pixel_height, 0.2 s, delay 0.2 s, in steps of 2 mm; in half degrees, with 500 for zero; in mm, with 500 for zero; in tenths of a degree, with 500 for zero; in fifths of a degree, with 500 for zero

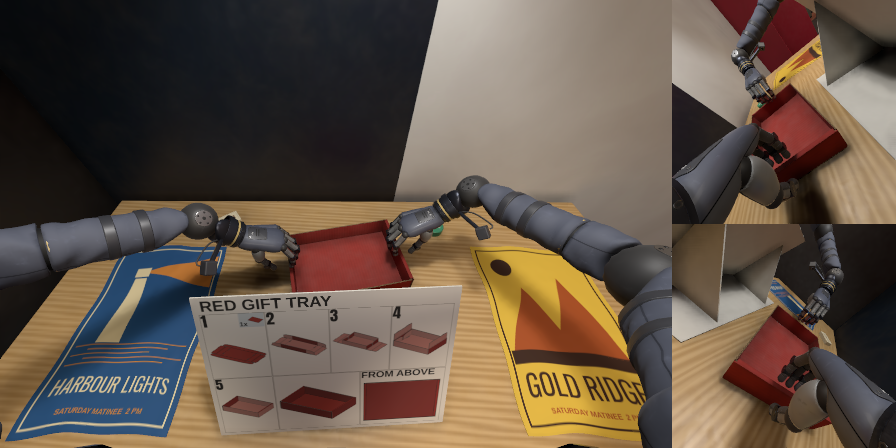R 180 581 416, -17 98 -3, -97 -18 -17, 32, tips 16 23 124, 21 70 125, 4 70 125, -12 70 121, -27 72 109. L -136 568 364, 17 98 3, -97 18 -18, 30, tips 15 -24 124, 21 -70 126, 5 -70 125, -13 -70 122, -28 -73 110. Base. Head 0 49. Camera 1442, 0 75 66, 100 0 0

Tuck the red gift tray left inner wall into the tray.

R402249430500500500499t500500500i500500500m500500500r500500500l500500500 L280264437500500500499t500500500i500500500m500500500r500500500l500500500 B500500500 E500501
